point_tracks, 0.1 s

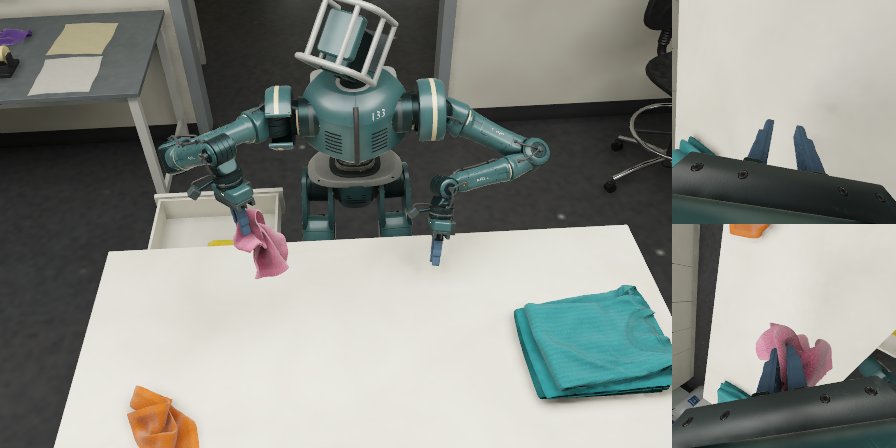R -220 12 1574, 19 85 49, -60 -29 74, 9. L 279 100 1865, -9 97 21, -1 -21 98, 29. Base. Camera 2281, -4 -70 -71
0: (229.1, 183.7, 1.516)
1: (245.7, 229.8, 1.564)
2: (239.7, 226.3, 1.585)
10: (439.1, 217.1, 1.839)
11: (432.5, 256.3, 1.889)
12: (435.2, 260.9, 1.841)
base: (0.000, 0.000, 0.000)

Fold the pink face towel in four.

0: (241.7, 179.8, 1.511)
1: (259.3, 225.5, 1.560)
2: (254.0, 222.5, 1.579)
10: (439.0, 217.2, 1.840)
11: (432.5, 256.4, 1.889)
12: (435.1, 261.0, 1.841)
